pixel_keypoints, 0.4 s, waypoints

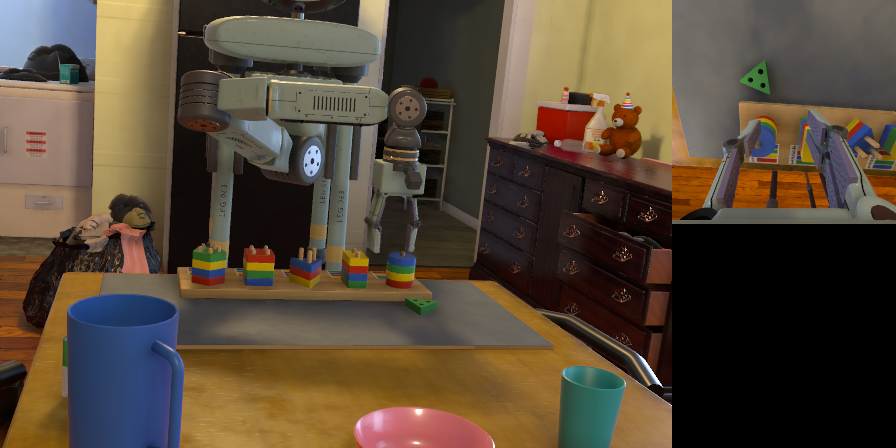R 103 32 1528, -9 97 21, -96 -2 -30, 59. Base. Camera 451, 8 -98 -20

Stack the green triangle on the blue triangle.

R595488488609583491568585484 B500500500
